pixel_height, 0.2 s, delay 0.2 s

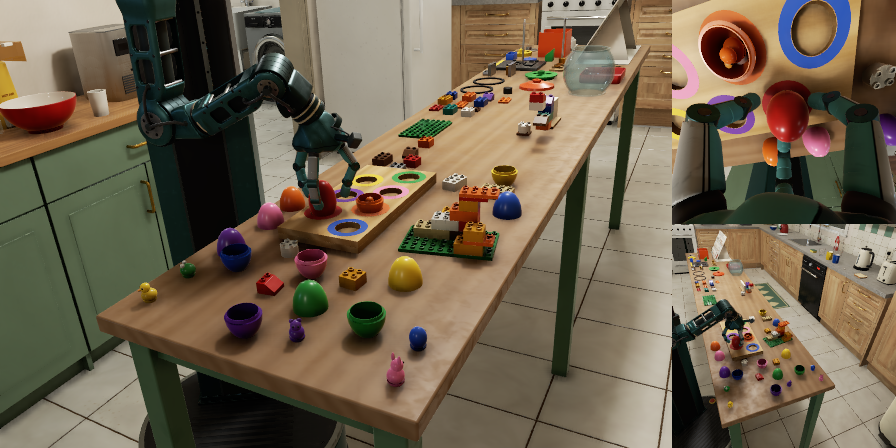R -57 426 1076, 0 100 0, -96 0 -29, 64, tips 0 -40 153, 35 20 152, -35 20 153. Base. Camera 487, -3 41 91, 100 8 0

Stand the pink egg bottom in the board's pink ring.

R320183093500510500515t500492500i505504500m493504500 B500500500
